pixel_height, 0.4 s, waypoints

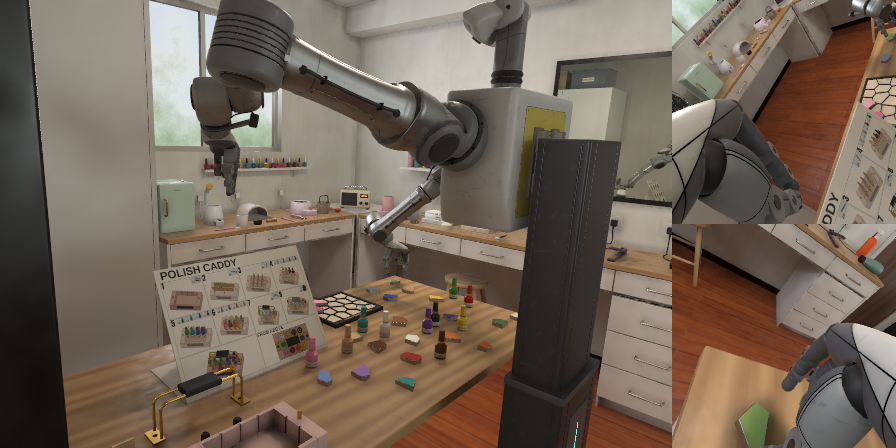R 263 523 1744, 2 100 0, 92 -2 40, 37, tips 13 14 134, 17 88 135, 7 47 80, -11 43 71. L -248 129 1059, 0 100 3, 6 3 -100, 0, tips 17 -41 134, 20 -53 135, 7 -47 74, -11 -44 65. Base. Camera 579, 1 19 98, 100 -3 0

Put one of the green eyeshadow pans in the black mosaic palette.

R394279017501500501500t500500500i500500500m500500500r500500500 L229188450t501497499i500497500m500500500r500500500
